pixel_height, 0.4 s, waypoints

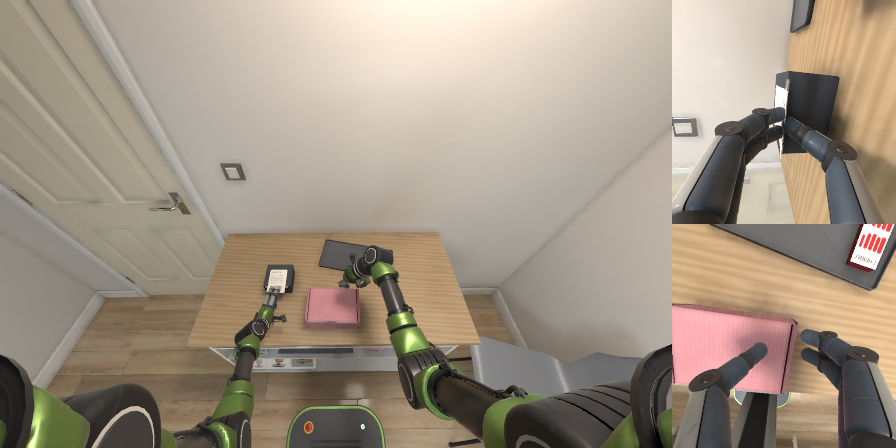R 73 879 458, 2 98 17, 97 -6 22, 36, tips 0 -27 145, 12 26 147, -12 26 147. L -257 952 458, 13 17 98, 0 98 -17, 0, tips 0 6 144, 12 -6 146, -12 -6 146. Base. Camera 1032, 0 75 67, 100 0 0

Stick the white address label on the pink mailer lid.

R353284154500500500501t500500500i500499500m500500500 L271300107500500500500t500488494i500513493m500511495 B500500500
